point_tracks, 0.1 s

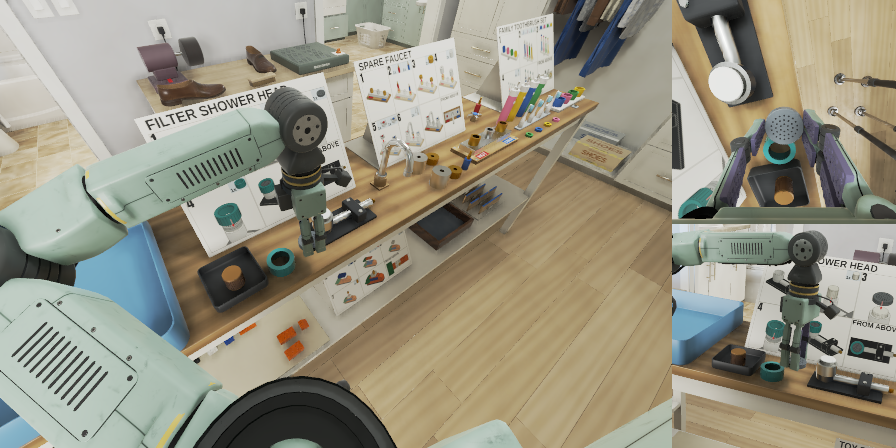R -54 25 555, 1 68 73, 38 67 -63, 47. Camera 1340, 0 -69 -73
0: (303.0, 189.5, 0.468)
1: (303.3, 224.0, 0.577)
2: (313.8, 247.3, 0.534)

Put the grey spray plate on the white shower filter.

0: (308.8, 165.0, 0.467)
1: (306.9, 205.3, 0.574)
2: (319.1, 224.6, 0.536)
